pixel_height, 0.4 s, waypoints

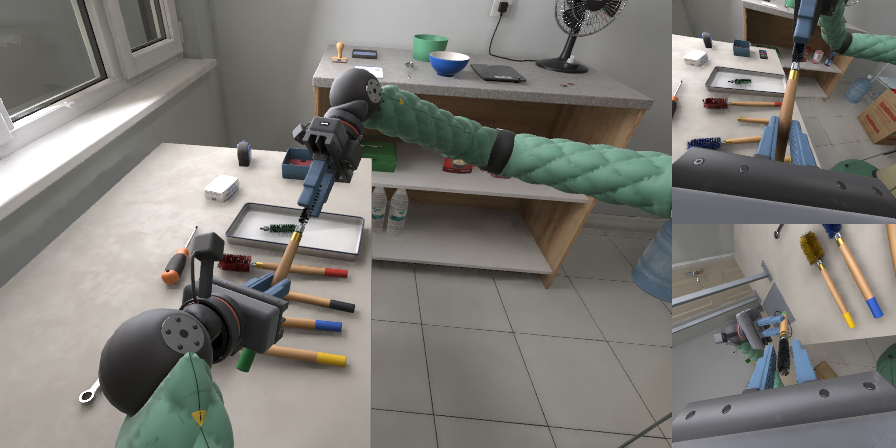R -25 310 471, -32 55 -77, 32 83 46, 23. L -69 377 365, 34 41 84, 93 0 -38, 17. Camera 577, 3 59 81, 100 -4 0

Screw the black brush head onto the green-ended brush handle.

R310203267532448573486 L273284201500500500484
